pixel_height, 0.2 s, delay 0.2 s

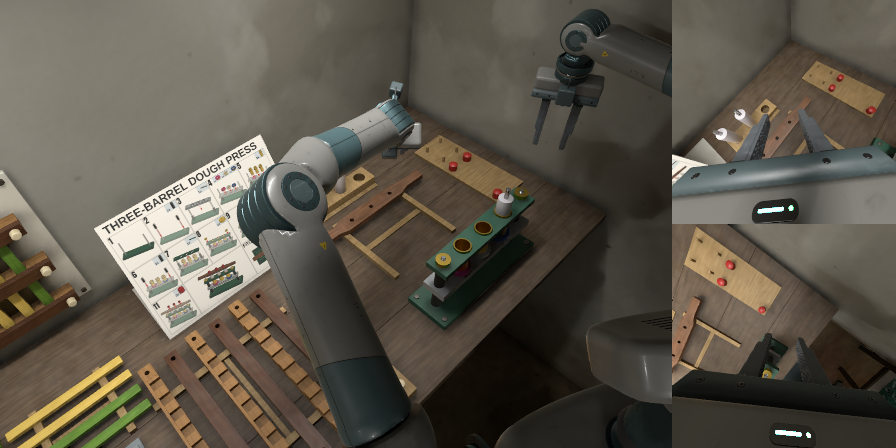R 443 754 902, 0 100 0, 92 0 -39, 46. L 76 771 918, 4 77 64, 100 0 -6, 54. Base. Camera 997, -5 75 66, 100 6 0

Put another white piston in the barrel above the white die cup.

R549139243500500500500 L342147179496499501500 B500500500
